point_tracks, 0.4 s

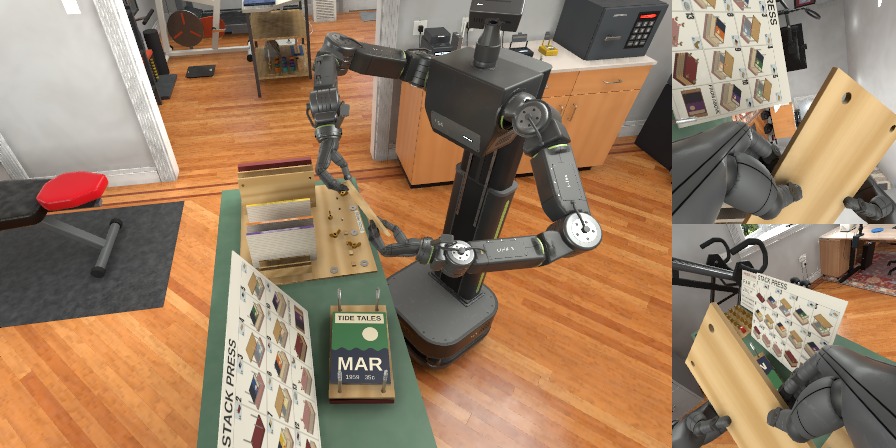R 25 -90 958, 66 74 12, -71 66 -24, 0, tips 12 31 104, 16 46 105, 3 43 105, -10 41 101, -24 42 92. L 92 -2 955, -59 -78 22, 80 -59 8, 0, tips 14 -32 104, 19 -45 106, 3 -44 105, -10 -42 102, -23 -41 91. Base. Camera 922, -2 -74 -68
0: (311.7, 144.9, 0.943)
1: (348.8, 181.6, 0.960)
2: (342.7, 187.1, 0.955)
3: (0.012, 0.031, 0.104)
4: (0.016, 0.046, 0.105)
5: (0.003, 0.043, 0.105)
6: (-0.010, 0.041, 0.101)
7: (-0.024, 0.042, 0.092)
10: (407.1, 263.2, 0.930)
11: (378.1, 219.6, 0.956)
12: (371.2, 224.6, 0.955)
13: (0.014, -0.032, 0.104)
14: (0.019, -0.045, 0.106)
15: (0.003, -0.044, 0.105)
16: (-0.010, -0.042, 0.102)
17: (-0.023, -0.041, 0.091)
base: (0.000, 0.000, 0.000)

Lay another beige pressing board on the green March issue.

0: (311.8, 144.9, 0.943)
1: (349.3, 181.2, 0.960)
2: (342.5, 187.3, 0.955)
3: (0.012, 0.030, 0.104)
4: (0.016, 0.048, 0.105)
5: (0.003, 0.045, 0.105)
6: (-0.010, 0.042, 0.101)
7: (-0.024, 0.043, 0.092)
10: (407.0, 263.0, 0.930)
11: (378.1, 219.4, 0.956)
12: (371.3, 224.5, 0.955)
13: (0.016, -0.059, 0.089)
14: (0.016, -0.026, 0.097)
15: (0.004, -0.037, 0.101)
16: (-0.010, -0.039, 0.101)
17: (-0.023, -0.041, 0.092)
